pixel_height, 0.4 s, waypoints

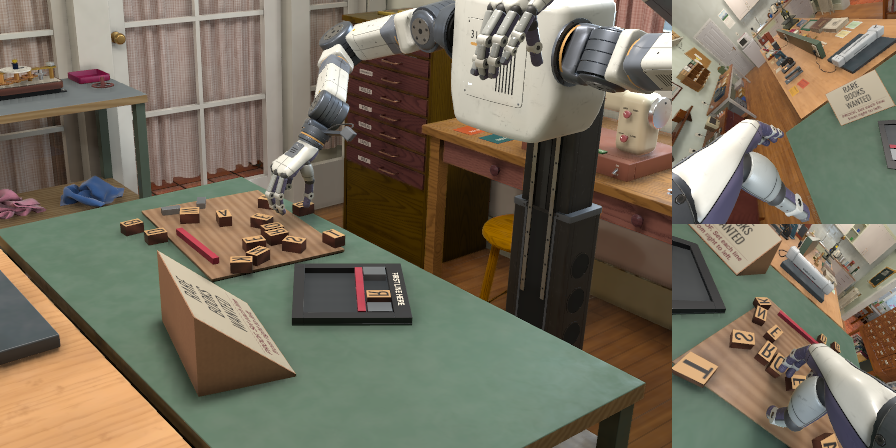R -88 678 1799, 0 100 0, -82 0 -58, 51, tips 15 14 125, 24 80 125, 7 80 126, -10 40 66, -22 39 59. L 245 244 1220, 0 100 0, 80 0 60, 96, tips 15 12 123, 21 -106 124, 4 -106 125, -13 -107 122, -28 -104 102. Base. Camera 744, 0 37 93, 100 -1 0

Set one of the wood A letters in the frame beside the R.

R278194062500562499499t500500500i500500500m500500500r500500499l501500500 L508062500500500500500 B500500500
